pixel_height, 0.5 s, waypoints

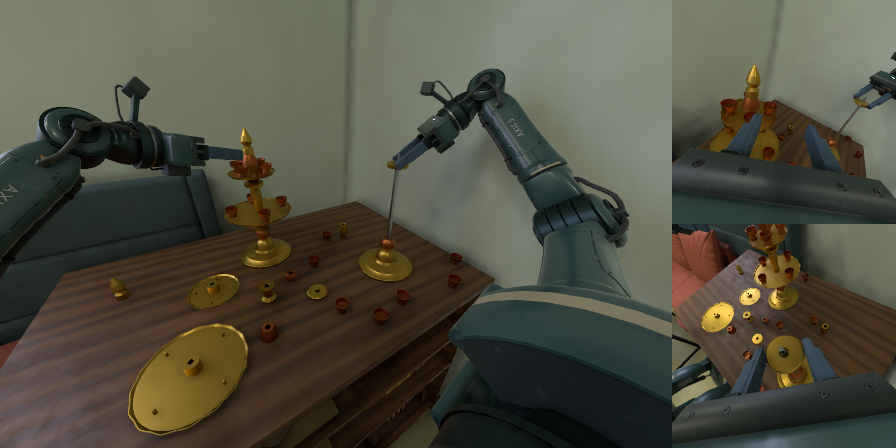R 154 125 548, -72 69 10, 14 0 99, 51. L -229 93 478, 52 24 82, 85 -2 -53, 60. Base. Head -39 29. Camera 441, 0 48 88, 100 0 0

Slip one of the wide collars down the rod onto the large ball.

R392212177500500500490 L225152348 B500500500 E499500
